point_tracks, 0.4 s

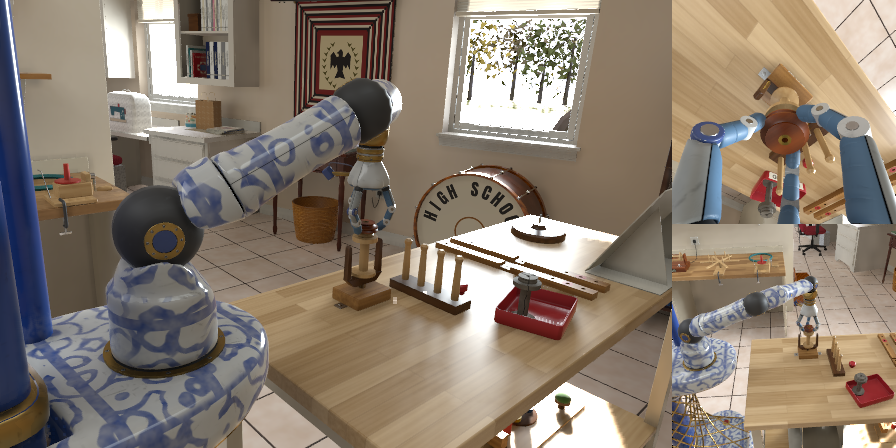R 67 3 1168, -4 96 29, 58 -21 79, 48, tips 0 -31 146, 32 5 145, -20 25 145. Base. Camera 518, 4 -96 -29
0: (368.0, 172.0, 1.133)
1: (356.7, 227.6, 1.141)
2: (372.6, 221.1, 1.195)
3: (0.000, -0.031, 0.146)
4: (0.032, 0.005, 0.145)
5: (-0.020, 0.025, 0.145)
base: (0.000, 0.000, 0.000)

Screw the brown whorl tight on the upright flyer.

0: (368.4, 171.1, 1.133)
1: (360.0, 223.4, 1.167)
2: (370.9, 223.5, 1.169)
3: (0.000, -0.006, 0.135)
4: (-0.005, 0.012, 0.132)
5: (-0.003, -0.015, 0.127)
base: (0.000, 0.000, 0.002)
